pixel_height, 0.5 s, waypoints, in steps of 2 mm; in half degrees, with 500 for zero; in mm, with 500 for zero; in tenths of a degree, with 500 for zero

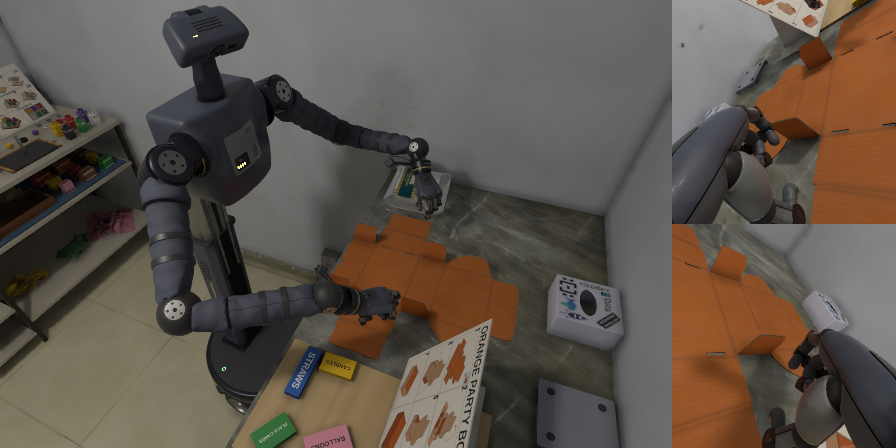R 88 879 624, 24 97 6, 89 -24 39, 30, tips 16 16 107, 16 78 108, 6 43 74, -10 40 66, -21 39 60. L 259 879 1011, 8 97 -23, -13 24 96, 30, tips 16 -16 107, 16 -77 107, 6 -44 74, -10 -40 66, -21 -39 60. Base. Camera 1875, -2 67 74, 100 3 0

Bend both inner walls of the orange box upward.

R363336483501539512500t500500500m500500499r500500500l500500499 L418209480511470507501t500501499i500500500m500500500r500500500l501500500
